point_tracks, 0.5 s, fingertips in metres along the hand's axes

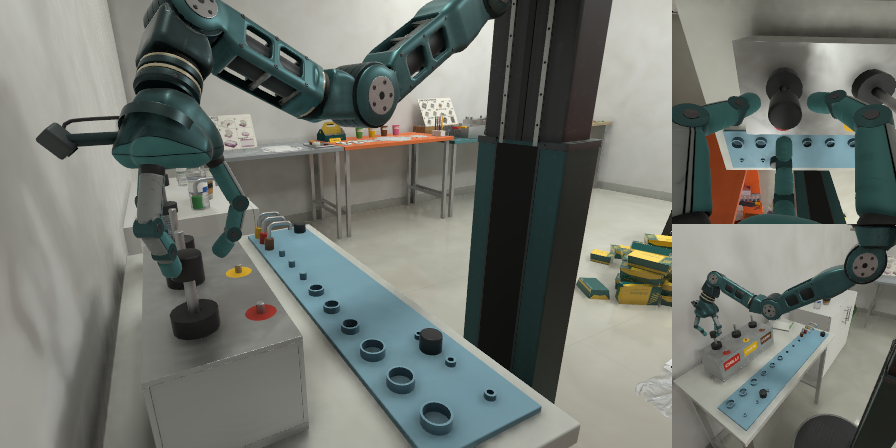R -159 28 411, 2 95 31, 6 -31 95, 52, tips 0 -34 152, 30 17 153, -30 17 152. Base. Camera 376, -4 -95 -31
0: (168.2, 133.7, 0.374)
1: (169.6, 262.6, 0.377)
2: (198.8, 237.2, 0.445)
3 thumb: (0.000, -0.034, 0.152)
4 index: (0.030, 0.017, 0.153)
5 middle: (-0.030, 0.017, 0.152)
base: (0.000, 0.000, 0.000)

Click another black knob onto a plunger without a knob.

0: (249.6, 117.0, 0.397)
1: (251.1, 239.1, 0.399)
2: (266.5, 217.5, 0.470)
3 thumb: (0.000, -0.036, 0.152)
4 index: (0.031, 0.017, 0.152)
5 middle: (-0.031, 0.018, 0.152)
